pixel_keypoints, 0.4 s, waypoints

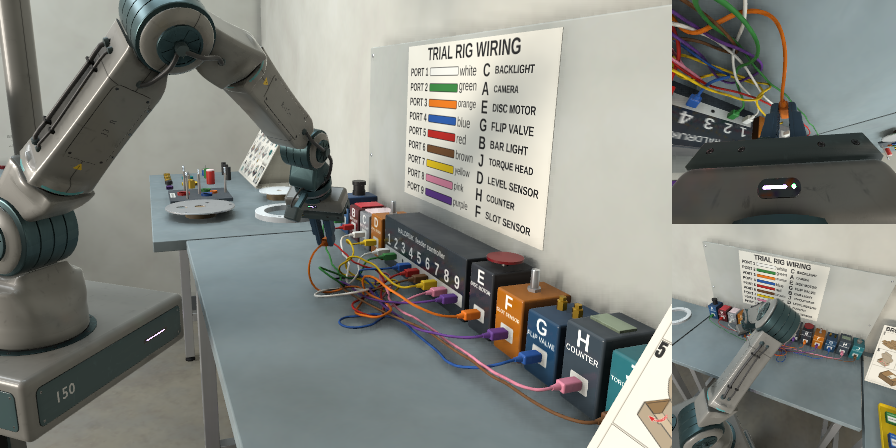R -21 29 1157, 15 73 67, -95 -9 31, 12. Base. Camera 1237, 0 -97 -24

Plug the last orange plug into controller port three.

R493452506519524490511522494 B500500501
